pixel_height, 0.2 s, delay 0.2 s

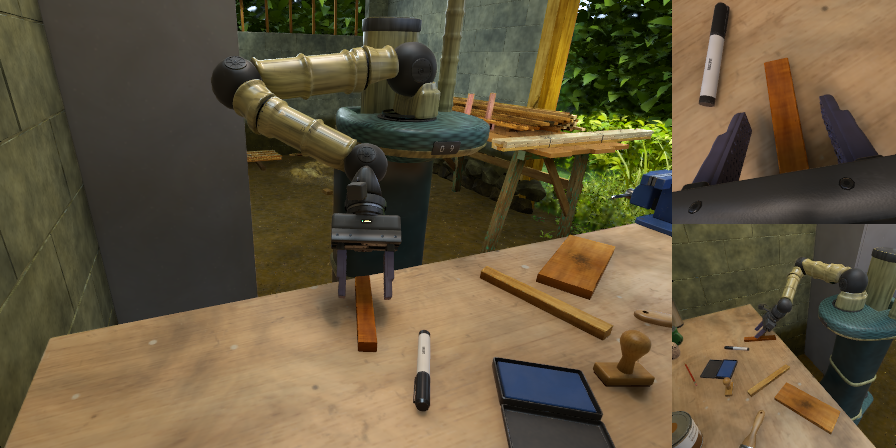R 50 334 518, -2 71 -70, -100 -2 2, 60. Camera 386, 1 39 92, 100 -1 0

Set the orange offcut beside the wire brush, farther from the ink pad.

R365313020500500500500
